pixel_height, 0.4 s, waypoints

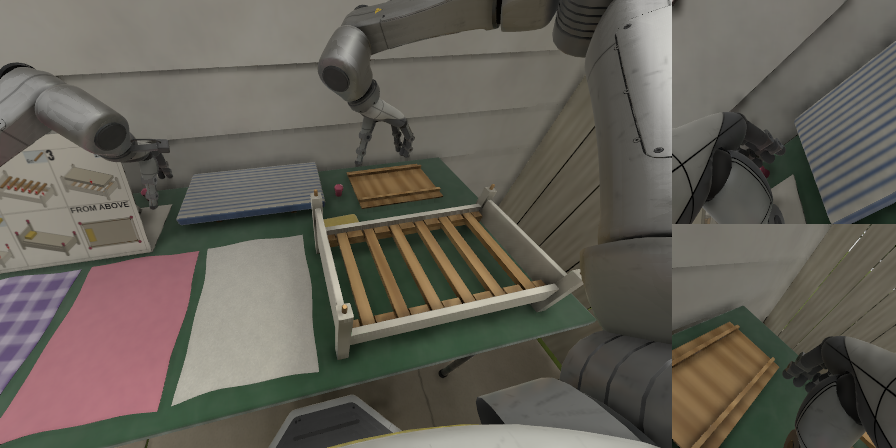R 110 309 545, 1 100 0, 93 -1 36, 104, tips 9 -10 133, 25 113 135, 7 113 135, -11 113 132. L -430 362 471, -14 99 -3, 31 1 -95, 104, tips 9 10 133, 25 -112 135, 6 -113 135, -11 -113 131. Base. Head -12 46. Camera 508, 0 72 69, 100 0 0

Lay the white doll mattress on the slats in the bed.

R359150184500449501500t500500500i500499500m500500500r500500500 L169183118501500500500 B500500500 E500500
